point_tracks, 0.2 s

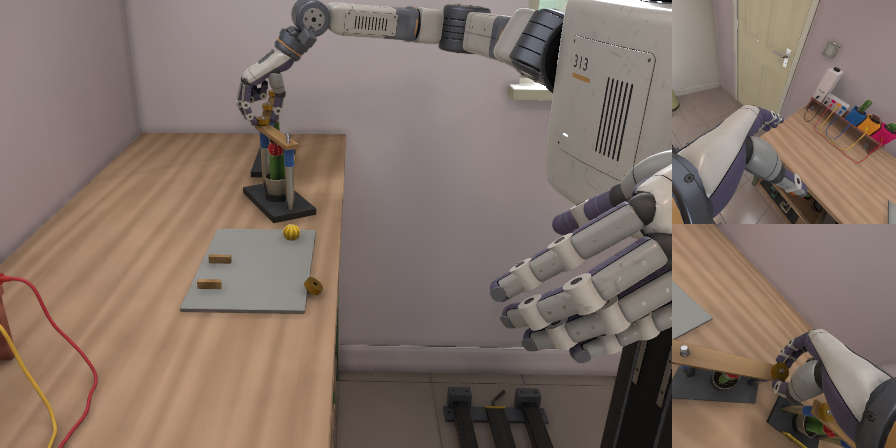R -150 -220 1304, 1 91 42, -99 7 -15, 24, tips 14 27 124, 24 67 126, 6 66 125, -9 41 62, -21 40 56. L 134 20 406, -66 38 65, 54 -36 76, 96, tips 15 12 123, 21 -106 124, 4 -106 125, -13 -107 122, -28 -104 102. Base. Camera 513, 0 -91 -42
0: (259.2, 57.3, 1.254)
1: (273.3, 115.9, 1.307)
2: (251.7, 117.0, 1.301)
3: (0.014, 0.027, 0.124)
4: (0.024, 0.067, 0.126)
5: (0.006, 0.066, 0.125)
6: (-0.009, 0.041, 0.062)
7: (-0.021, 0.040, 0.056)
10: (745.3, 172.9, 0.328)
11: (567.7, 221.6, 0.450)
12: (514.6, 294.2, 0.362)
13: (0.015, 0.012, 0.123)
14: (0.021, -0.106, 0.124)
15: (0.004, -0.106, 0.125)
16: (-0.013, -0.107, 0.122)
17: (-0.028, -0.104, 0.102)
base: (0.000, 0.000, 0.000)

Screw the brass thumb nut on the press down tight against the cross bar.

0: (259.1, 57.4, 1.253)
1: (268.9, 117.1, 1.300)
2: (255.4, 116.0, 1.307)
3: (0.015, 0.031, 0.124)
4: (0.023, 0.066, 0.125)
5: (0.006, 0.065, 0.125)
6: (-0.010, 0.041, 0.062)
10: (745.2, 173.2, 0.328)
11: (567.4, 221.8, 0.450)
12: (514.2, 294.4, 0.362)
